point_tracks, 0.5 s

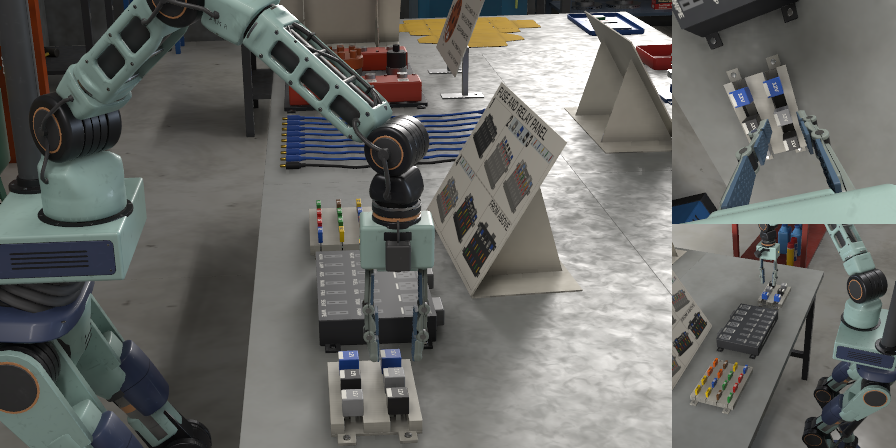R 81 162 1447, 1 93 36, 100 -1 0, 44. Base. Camera 1558, -3 -93 -36
0: (395.2, 261.3, 1.404)
1: (371.0, 342.9, 1.447)
2: (418.3, 342.2, 1.447)
base: (0.000, 0.000, 0.000)

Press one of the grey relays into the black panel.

0: (396.4, 264.1, 1.402)
1: (372.1, 345.9, 1.445)
2: (419.5, 344.8, 1.446)
